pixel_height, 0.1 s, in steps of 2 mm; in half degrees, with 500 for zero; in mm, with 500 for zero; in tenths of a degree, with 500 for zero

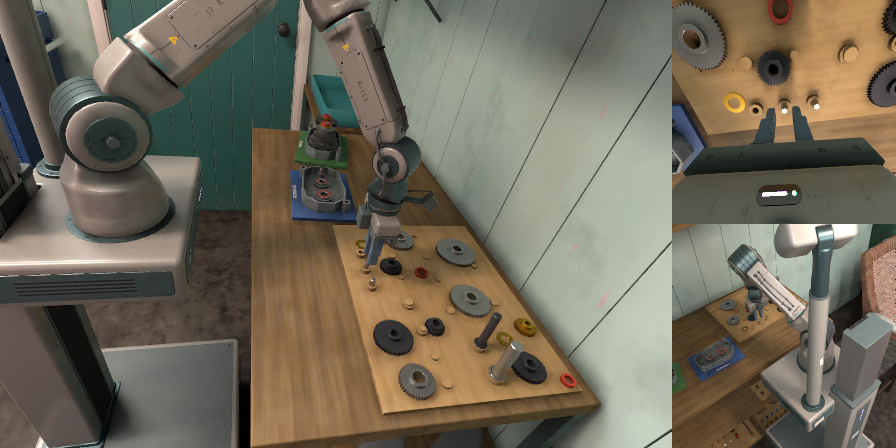R 149 502 587, 0 100 0, 12 0 -99, 23. Base. Camera 1341, 9 59 80, 99 -15 0

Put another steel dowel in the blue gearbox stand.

R369256416 B500500500
